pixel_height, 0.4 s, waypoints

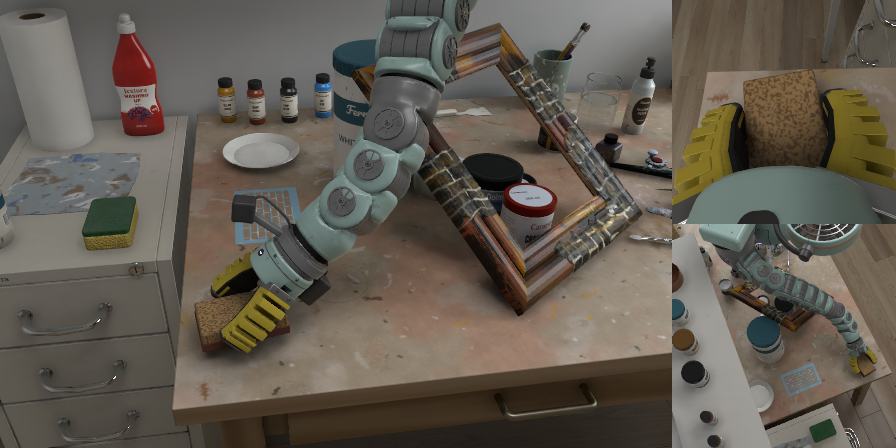R -119 478 535, -74 63 -23, -29 0 96, 56. Camera 515, 0 55 83, 100 0 0

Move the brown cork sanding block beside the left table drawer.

R233328020500494500529
